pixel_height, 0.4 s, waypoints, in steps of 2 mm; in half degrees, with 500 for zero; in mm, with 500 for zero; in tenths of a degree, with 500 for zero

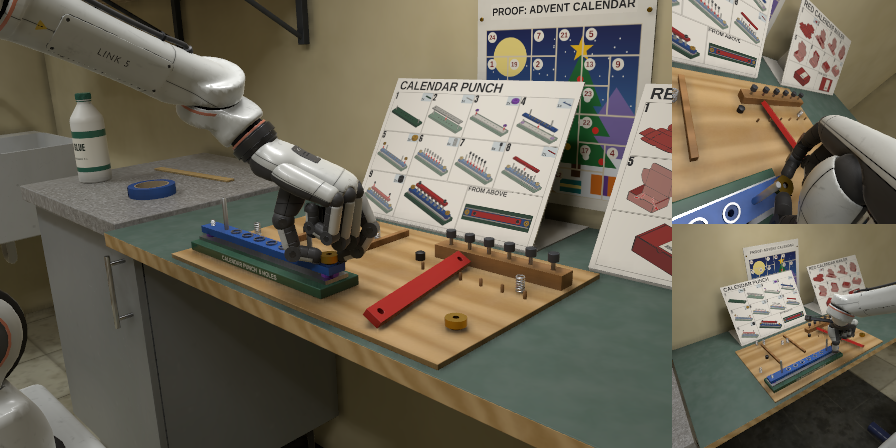R -24 320 895, 4 100 -1, 99 -4 -14, 8, tips 22 45 154, 26 85 156, 9 64 89, -14 61 80, -31 59 72. Base. Camera 1229, -1 28 96, 100 5 0

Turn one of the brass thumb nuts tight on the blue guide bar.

R330264454499504500492t500500500i500500500m500500500r500500500l501500500 B500500500
